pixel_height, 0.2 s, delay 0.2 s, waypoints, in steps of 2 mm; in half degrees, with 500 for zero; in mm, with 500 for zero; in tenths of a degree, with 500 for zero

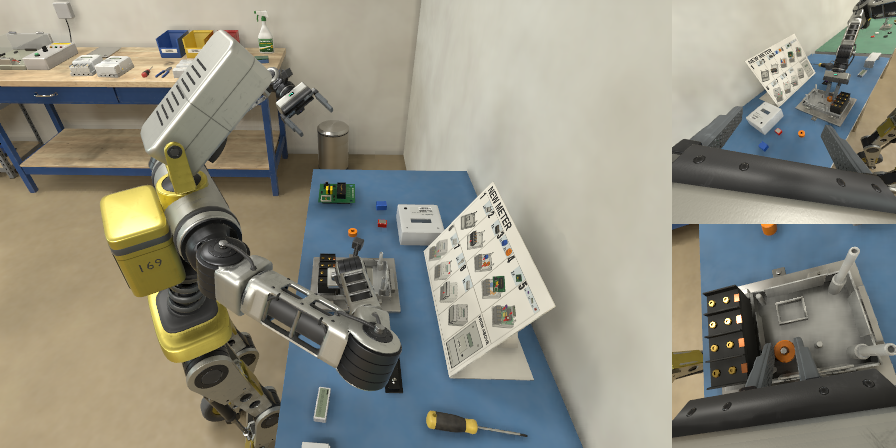R 33 817 737, 1 82 57, 100 0 -2, 28. L -68 529 1145, 65 36 -67, -75 42 -51, 110. Base. Camera 1737, 0 64 77, 100 0 0

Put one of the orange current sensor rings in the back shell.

R348282460500502500510 L314119604 B500500500
